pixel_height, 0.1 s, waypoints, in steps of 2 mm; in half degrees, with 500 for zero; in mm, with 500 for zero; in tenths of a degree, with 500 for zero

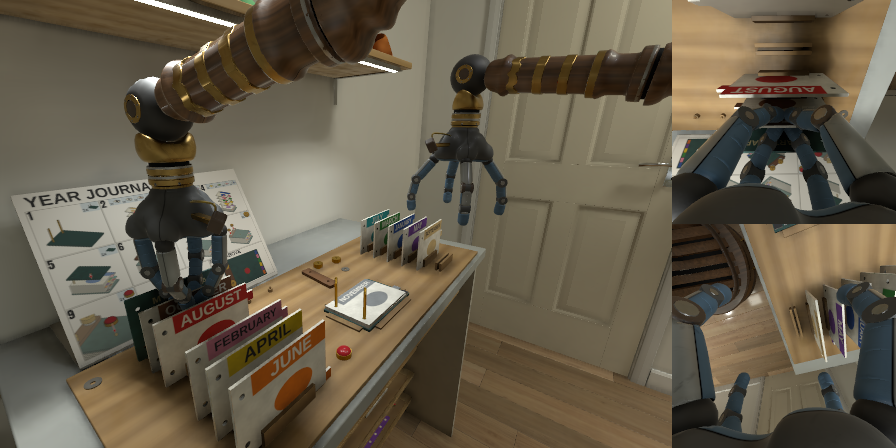R 282 180 716, -1 100 0, 17 0 98, 177, tips 0 -99 179, 99 0 179, 0 98 179, -99 0 179. L -238 258 444, 0 100 0, 12 0 -99, 9, tips 0 14 179, 13 0 180, -1 -15 180, -14 -1 180. Base. Camera 1168, 0 30 95, 100 1 0

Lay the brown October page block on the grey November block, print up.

R449205495499502499501t500500500i500500500m500500500r499500500 L189294455500499499491t500493495i489500493m501513492r512501493 B500499500
